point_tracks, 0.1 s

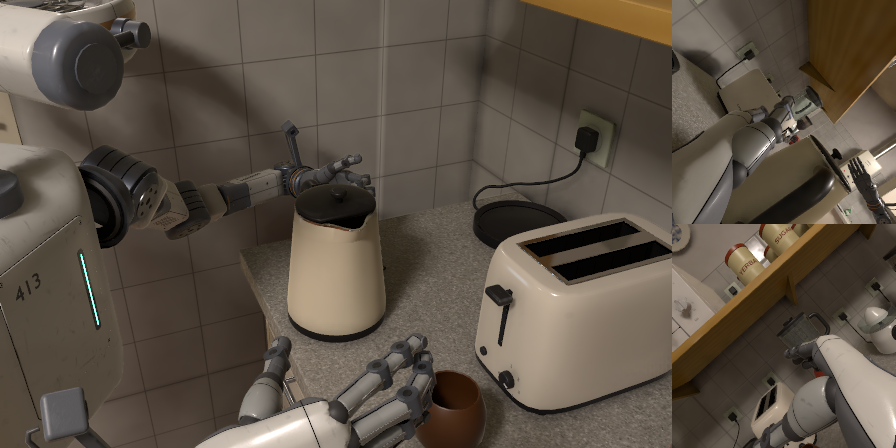R 7 98 494, 38 -48 79, 88 -6 -46, 96, tips 15 -12 123, 21 106 124, 4 106 125, -13 107 122, -28 104 102. L -10 -46 1058, -10 34 -94, -99 7 13, 0, tips 64 -96 79, 23 -81 105, 5 -84 111, -14 -79 105, -31 -69 91. Camera 1548, -1 -87 -50
0: (272.1, 472.1, 0.400)
1: (280.2, 347.9, 0.521)
2: (414.1, 352.8, 0.468)
3: (0.015, -0.012, 0.123)
4: (0.021, 0.106, 0.124)
5: (0.004, 0.106, 0.125)
6: (-0.013, 0.107, 0.122)
7: (-0.028, 0.104, 0.102)
10: (336.1, 175.6, 1.171)
11: (322.7, 195.4, 1.060)
12: (334.7, 194.5, 1.057)
13: (0.064, -0.096, 0.079)
14: (0.023, -0.081, 0.105)
15: (0.005, -0.084, 0.111)
16: (-0.014, -0.079, 0.105)
17: (-0.031, -0.069, 0.091)

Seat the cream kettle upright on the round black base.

0: (272.1, 473.0, 0.400)
1: (280.3, 348.7, 0.522)
2: (414.0, 353.6, 0.468)
10: (336.3, 180.2, 1.175)
11: (322.9, 200.4, 1.064)
12: (334.8, 199.5, 1.062)
15: (0.004, -0.085, 0.111)
17: (-0.031, -0.068, 0.091)
